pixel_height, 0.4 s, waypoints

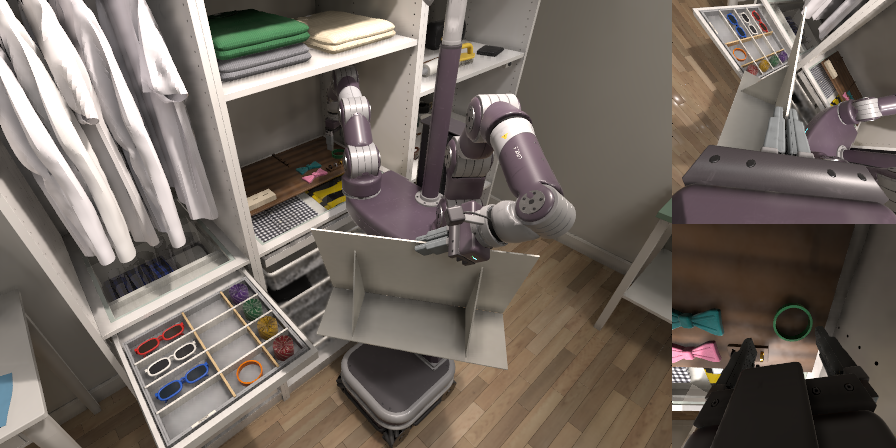R -26 817 1589, 0 100 3, 58 -2 81, 86. L 150 499 546, -63 65 42, 17 -41 90, 7. Base. Camera 959, -2 63 78, 100 4 0

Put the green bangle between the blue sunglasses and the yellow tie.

R336142139499500500500 L423241462500500500493
